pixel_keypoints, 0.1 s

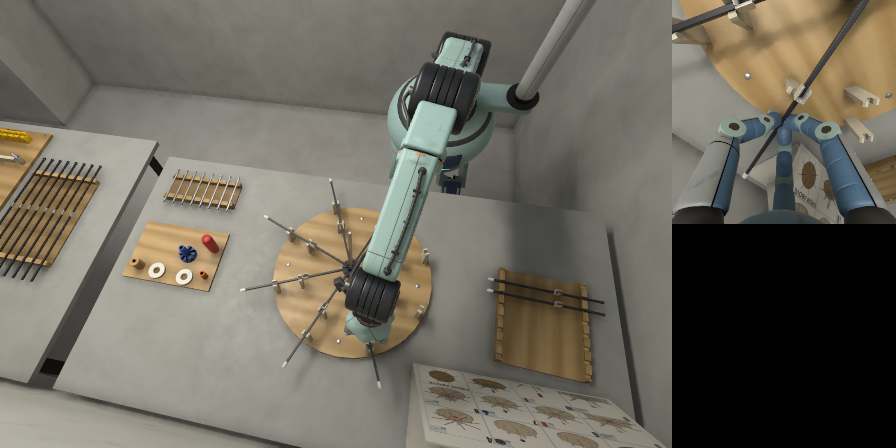R 72 233 822, 5 47 88, 98 -20 5, 1, tips 0 -12 146, 5 4 145, -6 4 145. Base. Camera 929, -5 -47 -88

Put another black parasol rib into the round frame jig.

R533636509525658509537654509t500515492i482489487m517489488 B500500500
